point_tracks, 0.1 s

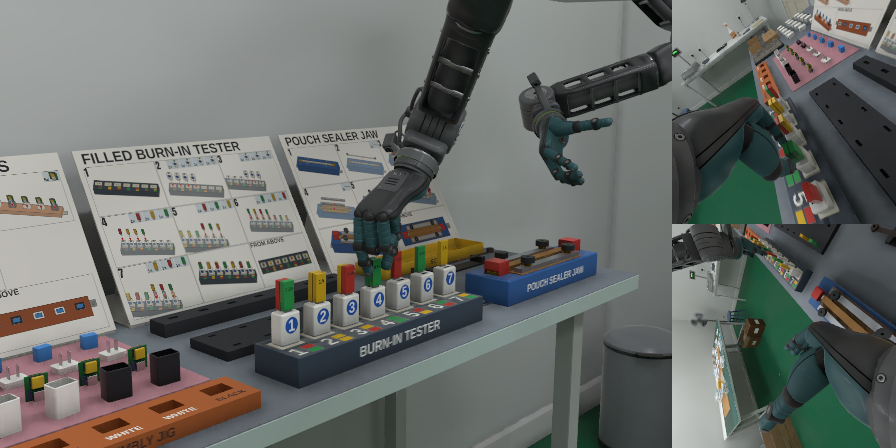R 452 -139 1481, 58 13 -81, -59 75 -30, 96, tips 15 -12 123, 21 106 124, 4 106 125, -13 107 122. L 59 57 1189, -2 97 23, 68 -16 72, 12, tips 15 -28 124, 15 -65 125, 7 -45 62, -10 -43 56. Base. Camera 391, 0 -98 -18
0: (536.3, 141.7, 1.578)
1: (604.3, 121.7, 1.499)
2: (572.2, 168.8, 1.464)
3: (0.015, -0.012, 0.123)
4: (0.021, 0.106, 0.124)
5: (0.004, 0.106, 0.125)
6: (-0.013, 0.107, 0.122)
10: (378.8, 180.4, 1.161)
11: (383.3, 260.9, 1.200)
12: (368.9, 265.2, 1.177)
13: (0.015, -0.028, 0.124)
14: (0.015, -0.065, 0.125)
15: (0.007, -0.045, 0.062)
16: (-0.010, -0.043, 0.056)
base: (0.000, 0.000, 0.000)

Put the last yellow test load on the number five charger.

0: (536.2, 141.8, 1.578)
1: (604.3, 121.8, 1.499)
2: (572.1, 168.9, 1.464)
10: (378.8, 180.0, 1.161)
11: (383.6, 260.4, 1.201)
12: (368.6, 264.9, 1.177)
13: (0.015, -0.027, 0.124)
14: (0.016, -0.067, 0.125)
15: (0.007, -0.044, 0.068)
16: (-0.010, -0.041, 0.062)
